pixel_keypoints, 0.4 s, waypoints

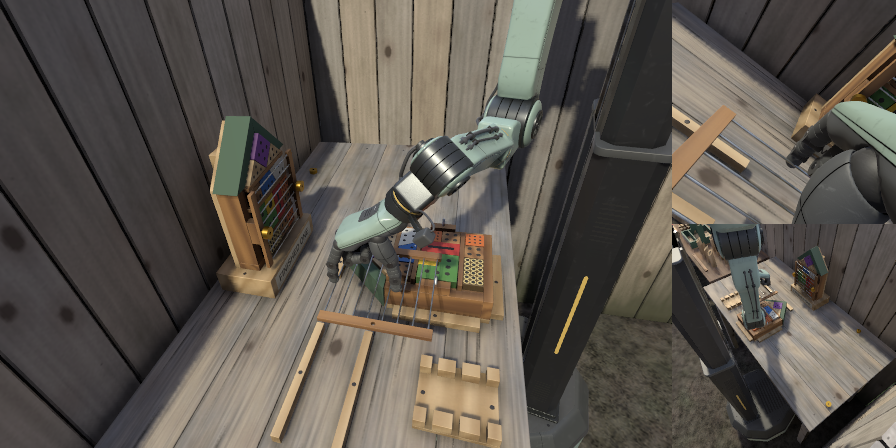R 51 102 708, 10 81 59, -95 -9 29, 68, tips 19 -3 149, 20 114 150, 8 53 76, -13 51 68. Base. Camera 637, -10 -80 -59

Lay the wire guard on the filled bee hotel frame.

R563461585582539581545533573t500521502i501480502m500500500r500499501
